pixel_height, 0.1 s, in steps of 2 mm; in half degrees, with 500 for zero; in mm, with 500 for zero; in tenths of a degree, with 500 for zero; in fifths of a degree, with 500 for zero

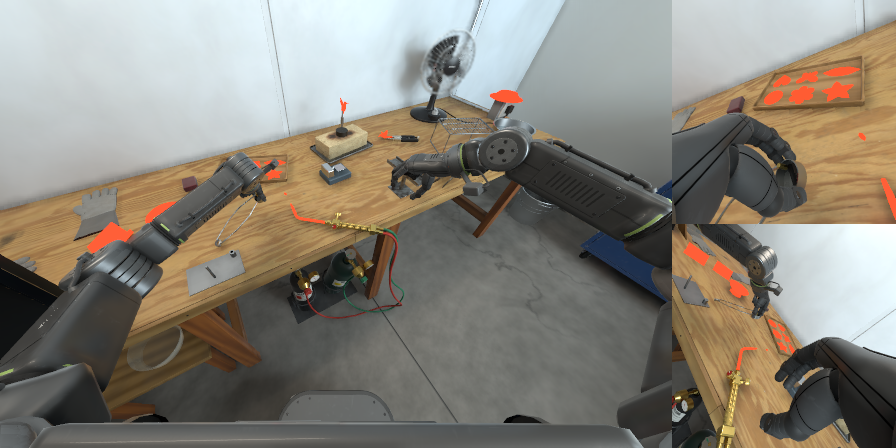R 162 346 409, -22 97 14, -82 -26 51, 34, tips 12 16 105, 20 62 105, 6 63 106, -8 34 55, -18 33 50. L -244 476 537, 18 96 20, 74 0 -67, 26, tips 12 -18 104, 20 -55 105, 6 -57 105, -9 -36 47, -18 -35 43. Base. Head 0 49. Camera 1359, 0 75 66, 100 0 0

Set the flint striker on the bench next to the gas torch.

R404189507500500500500t500500500i500501500m500500500r500500500l500500500 L265200424490500510485t505472491i498515495m499512495r500501500l500500500 B500500500
